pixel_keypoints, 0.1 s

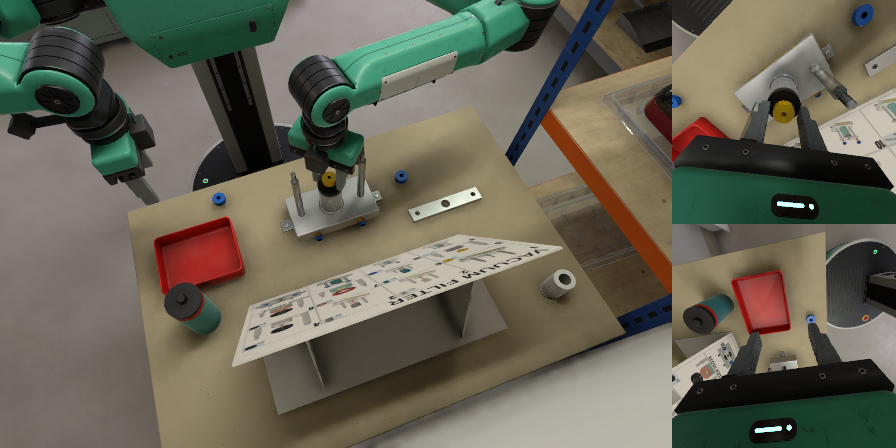R -292 -69 639, 3 46 89, -34 -83 44, 60. L -12 -81 738, 3 46 89, 90 37 -22, 36. Base. Camera 745, -3 -45 -89

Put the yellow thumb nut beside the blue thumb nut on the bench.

R271354500 L490364500502446494484414507 B500500500
